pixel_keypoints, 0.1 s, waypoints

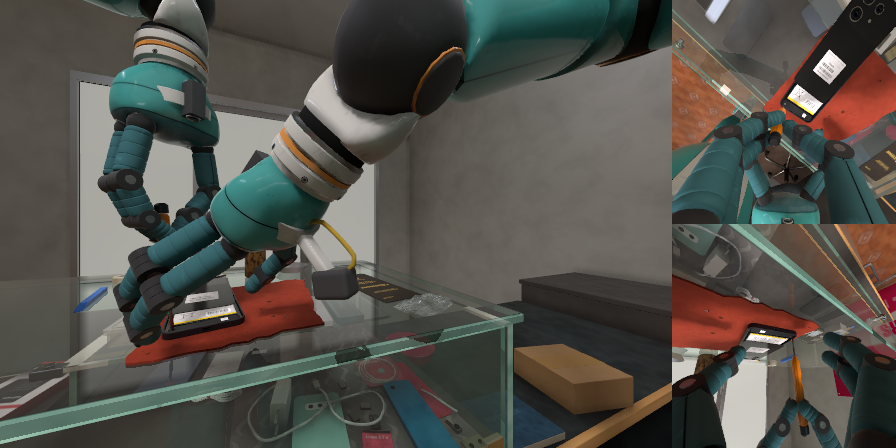R -115 67 209, -64 69 34, -47 0 -88, 85, tips 0 -51 145, 12 51 147, -12 51 147. L -163 3 222, -1 100 -1, 46 1 89, 0, tips 0 6 145, 12 -7 146, -12 -9 146. Base. Head -22 0. Camera 113, 0 -100 0

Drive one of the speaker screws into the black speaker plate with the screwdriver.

R448468496419585492312633514t500499500i500500500m500500500 L337324497346505497323505496t500495498i500502499m500505498 E500497
